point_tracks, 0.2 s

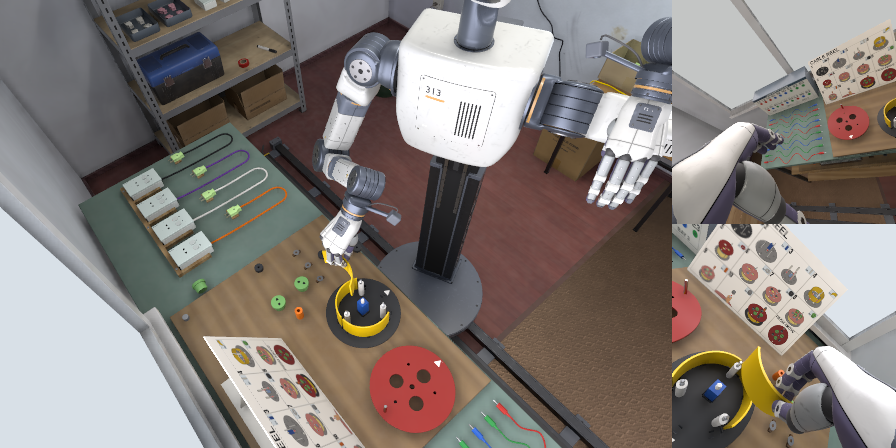R 20 91 1137, 6 58 81, -69 61 -39, 0, tips 15 39 124, 23 54 125, 5 53 125, -10 42 56, -22 42 51. L 462 -87 775, 7 58 81, 46 -74 49, 96, tips 15 12 123, 21 -106 124, 4 -106 125, -13 -107 122, -28 -104 102. Base. Camera 1177, -7 -58 -81
0: (340.4, 232.1, 1.040)
1: (345.6, 256.2, 1.141)
2: (340.3, 261.2, 1.133)
3: (0.015, 0.039, 0.124)
4: (0.023, 0.054, 0.125)
5: (0.005, 0.053, 0.125)
6: (-0.010, 0.042, 0.056)
7: (-0.022, 0.042, 0.051)
10: (633.3, 119.8, 0.678)
11: (605.9, 150.9, 0.804)
12: (594.9, 196.6, 0.746)
13: (0.015, 0.012, 0.123)
14: (0.021, -0.106, 0.124)
15: (0.004, -0.106, 0.125)
16: (-0.013, -0.107, 0.122)
17: (-0.028, -0.104, 0.102)
base: (0.000, 0.000, 0.000)

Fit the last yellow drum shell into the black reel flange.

0: (362.7, 229.6, 1.025)
1: (366.0, 254.1, 1.126)
2: (360.8, 259.3, 1.119)
3: (0.016, 0.058, 0.116)
4: (0.021, 0.044, 0.121)
5: (0.005, 0.043, 0.120)
6: (-0.011, 0.043, 0.055)
7: (-0.022, 0.041, 0.051)
10: (633.6, 120.0, 0.678)
11: (606.0, 151.0, 0.804)
12: (595.1, 196.8, 0.747)
